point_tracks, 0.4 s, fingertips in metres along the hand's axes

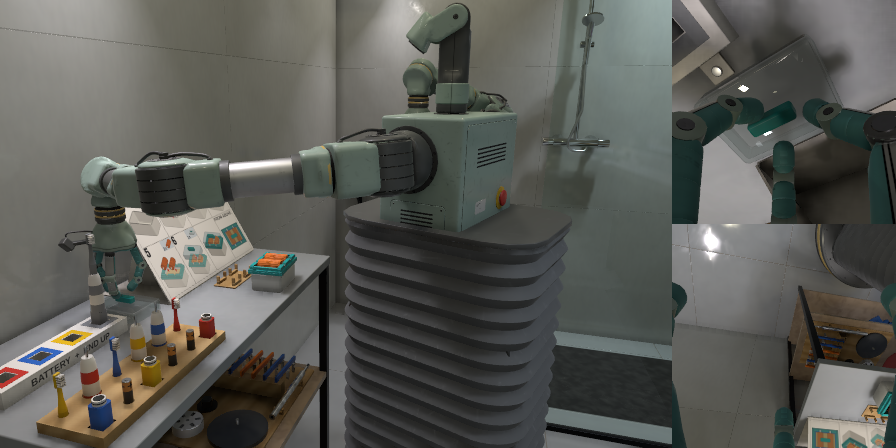R 234 -187 1485, 0 97 26, -61 20 -77, 142, tips 0 -82 147, 71 41 147, -71 41 147. L -471 138 1099, -1 97 26, -94 -9 32, 34, tips 0 25 146, 22 -13 146, -22 -13 146. Base. Camera 475, 0 -97 -26
0: (416.7, 117.1, 1.454)
1: (428.1, 156.1, 1.547)
2: (400.9, 162.1, 1.423)
3 thumb: (0.000, -0.082, 0.147)
4 index: (0.071, 0.041, 0.147)
5 middle: (-0.071, 0.041, 0.147)
10: (111.5, 233.3, 1.068)
11: (107.5, 285.0, 1.107)
12: (127.7, 288.2, 1.090)
13 thumb: (0.000, 0.025, 0.146)
14 index: (0.022, -0.013, 0.146)
15 middle: (-0.022, -0.013, 0.146)
base: (0.000, 0.000, 0.000)

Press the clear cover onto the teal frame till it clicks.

0: (416.7, 117.1, 1.454)
1: (428.0, 156.0, 1.547)
2: (400.8, 162.1, 1.423)
10: (112.9, 238.8, 1.073)
11: (109.3, 290.0, 1.112)
12: (128.6, 293.3, 1.096)
13 thumb: (0.000, 0.024, 0.147)
14 index: (0.021, -0.012, 0.147)
15 middle: (-0.021, -0.012, 0.147)
